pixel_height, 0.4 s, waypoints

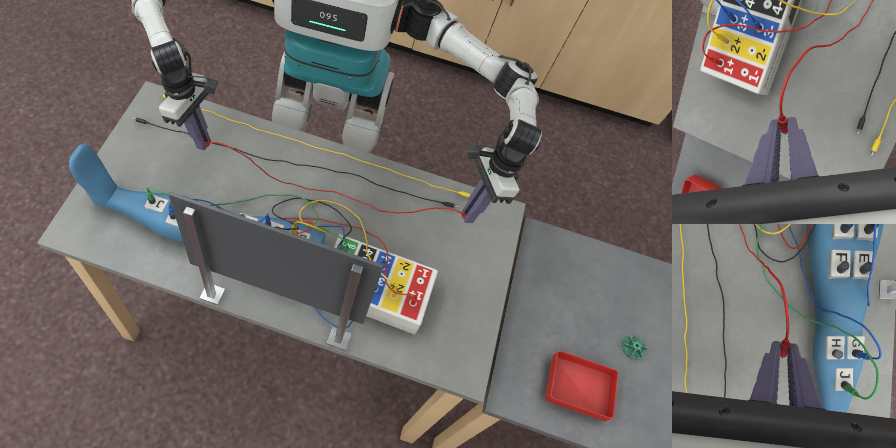R -234 1239 907, 19 97 -13, -45 -3 -89, 11. L 421 1237 726, -20 96 -19, -16 16 98, 11. Base. Camera 1449, 7 87 48, 100 -8 0

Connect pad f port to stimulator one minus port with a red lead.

R217171225483504466489 L446246177496484538489 B500500500
